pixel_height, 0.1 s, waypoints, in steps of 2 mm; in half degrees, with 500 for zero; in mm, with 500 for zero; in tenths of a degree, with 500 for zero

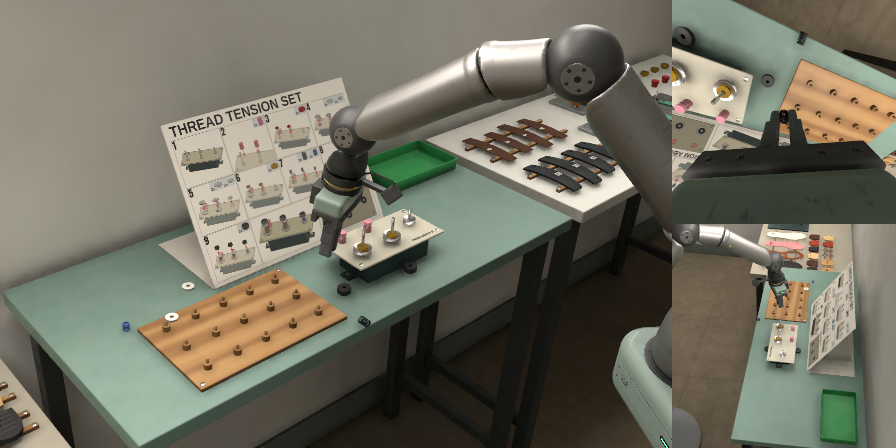R 18 724 1168, -14 99 6, -38 0 -92, 12. Base. Camera 1685, 2 50 86, 100 -4 0

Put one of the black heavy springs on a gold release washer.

R359223488500513500496 B500500500
